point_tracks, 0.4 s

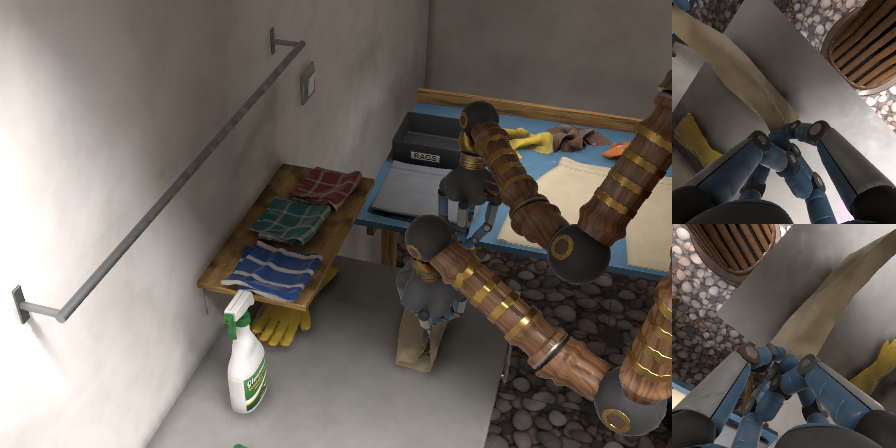R 284 40 1879, -8 93 36, -94 -18 27, 0, tips 0 -10 178, -25 0 113, 0 9 177, 14 0 153. L 194 185 1665, 12 57 81, 95 18 -27, 0, tips 0 7 176, -25 0 113, -1 -11 178, 16 0 149. Base. Camera 2206, -1 -81 -59
0: (468.1, 190.7, 1.835)
1: (465.4, 241.7, 1.876)
2: (456.6, 240.0, 1.881)
3: (0.000, -0.010, 0.178)
4: (-0.025, 0.000, 0.113)
5: (0.000, 0.009, 0.177)
6: (0.014, 0.000, 0.153)
10: (430.3, 284.9, 1.567)
11: (436.9, 316.5, 1.662)
12: (427.1, 314.4, 1.668)
13: (0.000, 0.007, 0.176)
14: (-0.025, 0.000, 0.113)
15: (-0.001, -0.011, 0.178)
16: (0.016, 0.000, 0.149)
base: (0.000, 0.000, 0.000)

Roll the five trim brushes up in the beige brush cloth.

0: (467.2, 190.5, 1.835)
1: (464.5, 241.5, 1.876)
2: (455.7, 239.8, 1.882)
3: (0.000, -0.001, 0.172)
4: (-0.026, 0.000, 0.114)
5: (0.000, 0.006, 0.176)
6: (0.016, 0.000, 0.152)
10: (428.7, 283.9, 1.568)
11: (435.3, 315.5, 1.663)
12: (425.6, 313.4, 1.668)
13: (0.000, 0.003, 0.174)
14: (-0.026, 0.000, 0.113)
15: (0.000, -0.003, 0.174)
16: (0.018, 0.000, 0.147)
